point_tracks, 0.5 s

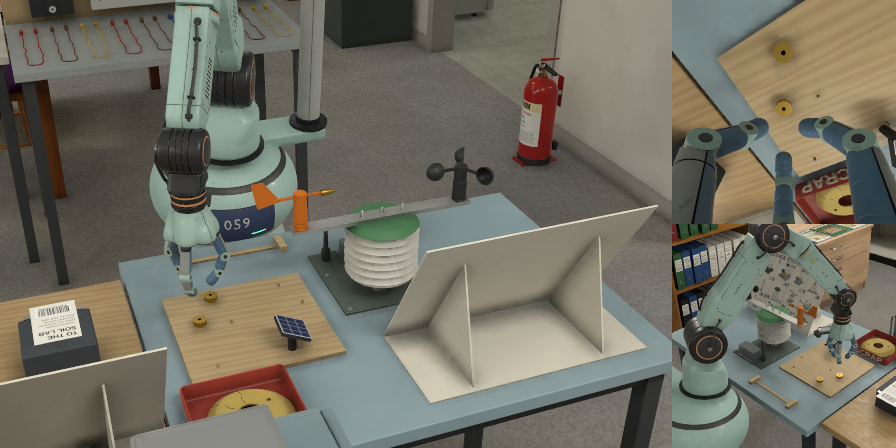R -245 99 1602, 0 87 49, 79 30 -54, 35, tips 0 -26 146, 22 13 146, -22 13 146. Base. Camera 979, 0 -87 -49
0: (189.7, 219.9, 1.543)
1: (184.2, 274.5, 1.617)
2: (206.5, 284.9, 1.587)
3: (0.000, -0.026, 0.146)
4: (0.022, 0.013, 0.146)
5: (-0.022, 0.013, 0.146)
base: (0.000, 0.000, 0.000)

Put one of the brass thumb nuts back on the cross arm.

0: (192.3, 246.7, 1.569)
1: (186.8, 299.4, 1.642)
2: (208.5, 310.2, 1.612)
3: (0.000, -0.025, 0.147)
5: (-0.023, 0.013, 0.146)
